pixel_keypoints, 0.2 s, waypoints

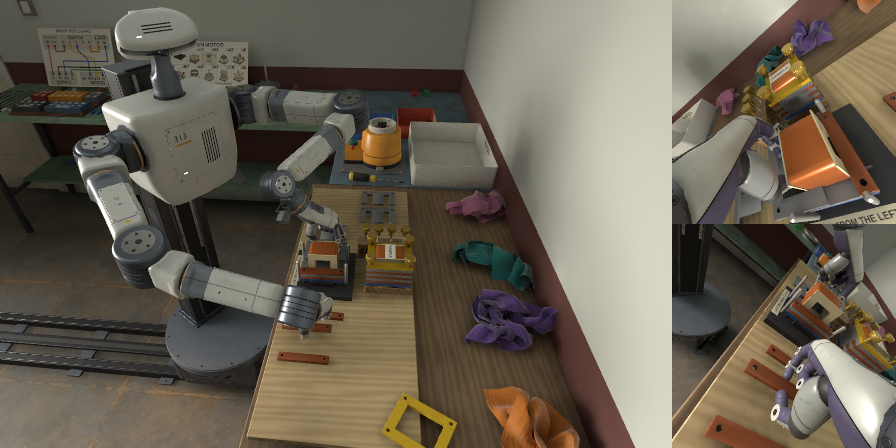R -63 241 950, 2 79 61, 14 -61 78, 6, tips 17 32 107, 19 61 108, 7 45 63, -10 43 56, -22 42 51. L -28 61 1109, 6 79 61, -100 7 0, 22, tips 13 -31 123, 24 -65 124, 7 -70 125, -10 -42 56, -22 -42 51. Base. Camera 807, -2 -79 -61

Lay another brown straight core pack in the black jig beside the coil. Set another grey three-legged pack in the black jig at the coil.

R469601499471659502473649497t501519489i504482488m500499500r500500500l501499501 L485477498483532497493531498t505472488i498512496m499515494r499501501l501500501 B500500500
